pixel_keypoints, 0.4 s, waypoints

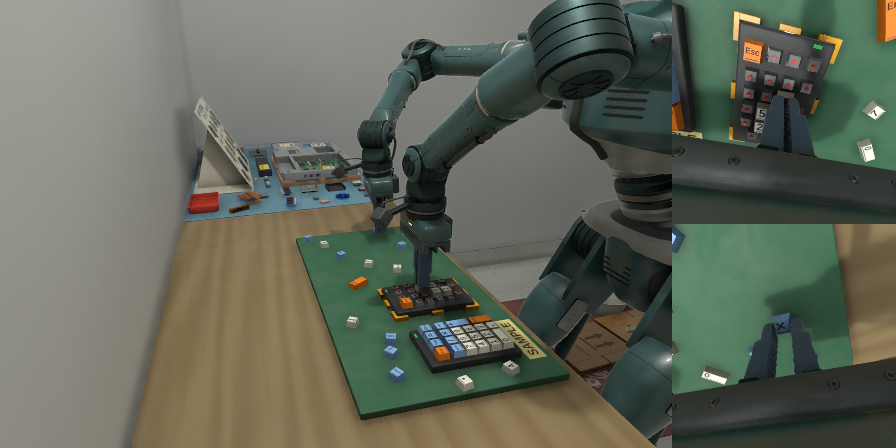R 101 2 1065, 8 92 37, -9 -37 93, 16. L 151 96 816, 3 93 37, -22 -36 91, 4. Base. Camera 447, -3 -93 -37

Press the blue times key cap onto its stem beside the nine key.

R540422498544500502541494496 L587492504581580506587592501 B500500500
